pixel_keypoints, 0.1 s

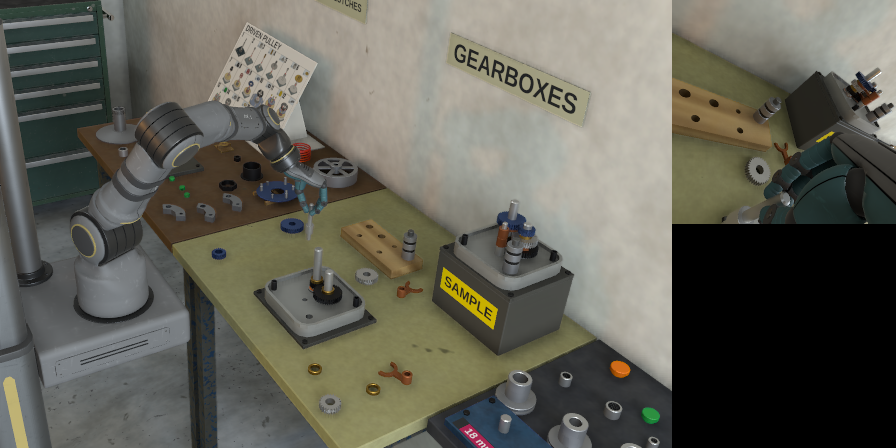R -55 -32 1608, -5 86 51, 99 12 -9, 2, tips 13 32 104, 20 48 105, 5 45 105. Base. Camera 947, 6 -86 -51

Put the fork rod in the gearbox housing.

R469419464462496465470498464t500505498i500497499m500498499 B500500500
